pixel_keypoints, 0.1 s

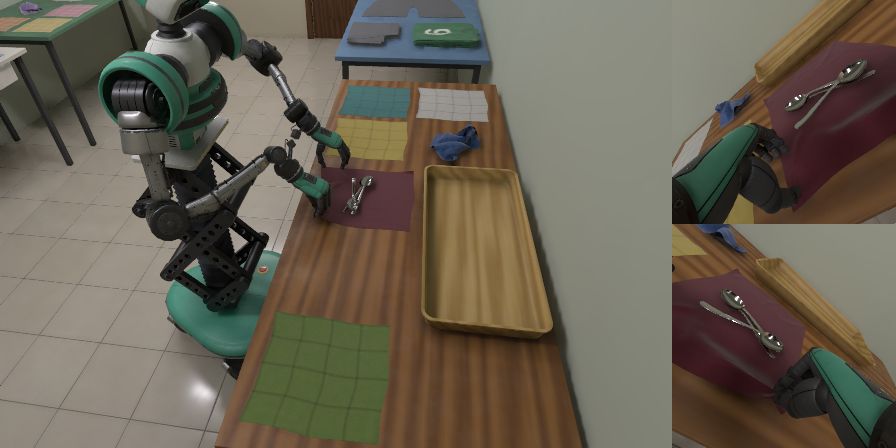R -49 -49 1367, 7 75 66, 99 5 -16, 0, tips 15 40 125, 21 50 126, 4 48 126, -13 47 122, -28 49 109. L -10 -203 1552, 9 75 66, -98 -4 18, 49, tips 15 -15 124, 21 -79 125, 4 -79 125, -13 -80 122, -28 -81 109. Base. Camera 1680, -3 -75 -66

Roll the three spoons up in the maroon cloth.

Rt503523490i498486494m501493496r500500500l500500500 L493366503485412503508412502t500500500i500501500m500500500r500501500l500500500 B500500500
